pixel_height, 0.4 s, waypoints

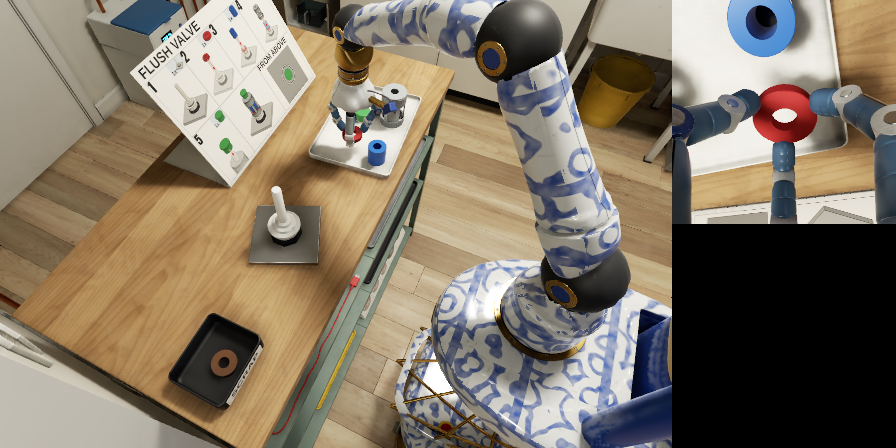R 19 689 695, 0 100 2, -93 0 -37, 39, tips 0 -27 146, 24 14 146, -24 13 146. Base. Camera 761, -2 84 54, 100 3 0

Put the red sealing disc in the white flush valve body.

R313146154500459499485t500515494i482489492m519489491 B500500500
